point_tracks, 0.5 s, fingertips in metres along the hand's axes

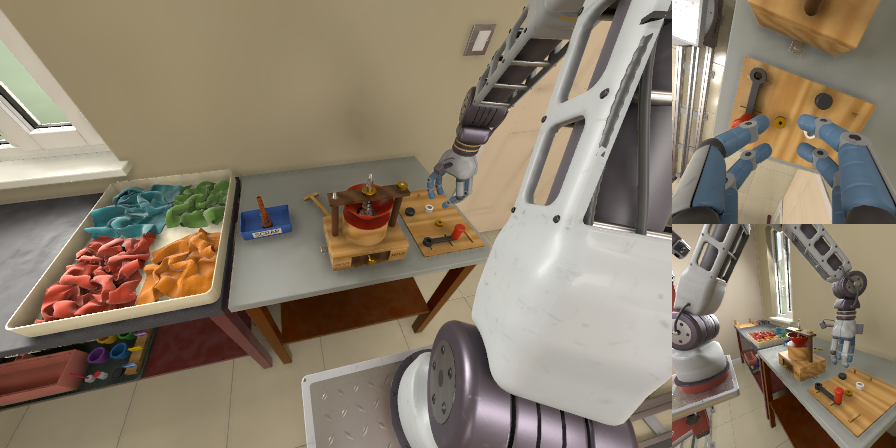R 319 -80 679, 0 69 73, -54 -61 57, 30, tips 19 -23 147, 18 23 147, -18 23 147, -18 -23 147. Camera 583, 0 -68 -73
0: (458.5, 160.1, 0.592)
1: (449.5, 200.7, 0.664)
2: (435.7, 191.4, 0.693)
3 thumb: (0.019, -0.023, 0.147)
4 index: (0.018, 0.023, 0.147)
5 middle: (-0.018, 0.023, 0.147)
6 ring: (-0.018, -0.023, 0.147)

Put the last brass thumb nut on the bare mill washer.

0: (458.5, 178.8, 0.645)
1: (451.9, 210.4, 0.730)
2: (435.6, 208.9, 0.735)
5 middle: (-0.018, 0.022, 0.146)
